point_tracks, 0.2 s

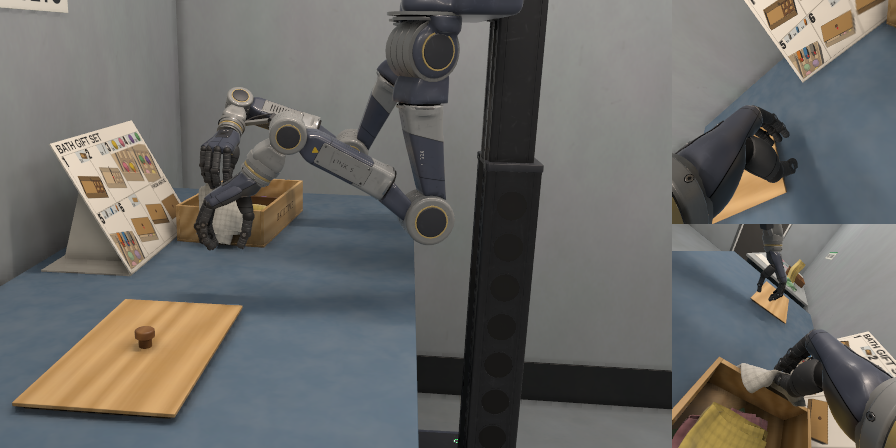R -258 -90 1618, -6 100 -1, -16 -2 -99, 0, tips 13 36 124, 21 50 126, 4 53 125, -13 47 122, -27 48 109. L -202 32 1303, -2 97 25, 100 4 -6, 36, tips 15 -22 124, 21 -72 125, 4 -73 125, -13 -73 121, -27 -75 109. Base. Camera 475, 2 -97 -26
0: (226.7, 132.4, 1.619)
1: (224.7, 184.5, 1.628)
2: (221.9, 183.8, 1.608)
3: (0.013, 0.036, 0.124)
4: (0.021, 0.050, 0.126)
5: (0.004, 0.053, 0.125)
6: (-0.013, 0.047, 0.122)
7: (-0.027, 0.048, 0.109)
10: (225.5, 176.5, 1.273)
11: (241.4, 240.7, 1.302)
12: (211.8, 239.5, 1.305)
13: (0.015, -0.022, 0.124)
14: (0.021, -0.072, 0.125)
15: (0.004, -0.073, 0.125)
16: (-0.013, -0.073, 0.121)
17: (-0.027, -0.075, 0.109)
base: (0.000, 0.000, 0.000)

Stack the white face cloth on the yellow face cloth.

0: (229.5, 133.3, 1.639)
1: (227.5, 184.9, 1.647)
2: (224.8, 184.2, 1.627)
3: (0.020, 0.073, 0.106)
4: (0.019, 0.029, 0.115)
5: (0.005, 0.043, 0.120)
6: (-0.012, 0.047, 0.122)
7: (-0.028, 0.049, 0.109)
10: (225.5, 176.6, 1.273)
11: (241.4, 240.7, 1.302)
12: (211.7, 239.5, 1.305)
